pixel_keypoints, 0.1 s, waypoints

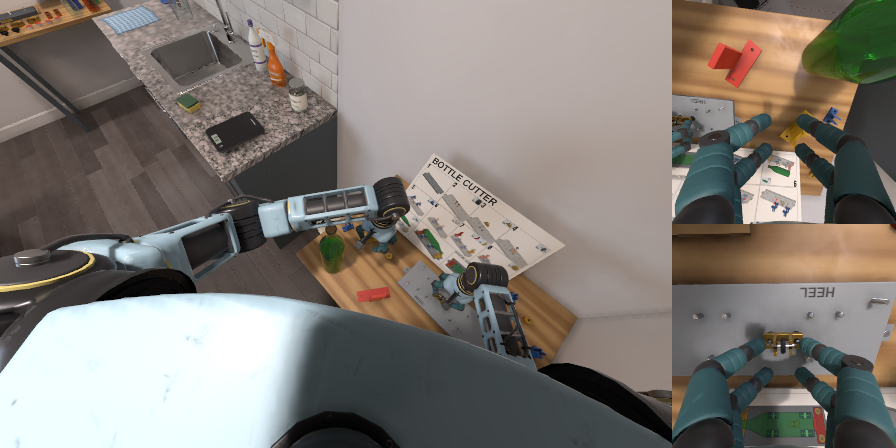R 359 227 733, 0 45 89, -66 -67 34, 34, tips 19 -26 130, 19 24 131, -19 20 131, -19 -20 131. L 110 46 654, 0 44 90, -73 -61 30, 26, tips 18 21 131, 19 -21 131, -19 -21 131, -19 20 131. Base. Camera 804, 0 -45 -89

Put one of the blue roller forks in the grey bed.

R627589493615609496603593491t500503500i500499500m500503500r500497500 L544495499530515500542529499t500500500i500500500m500499500r500500500 B500500500
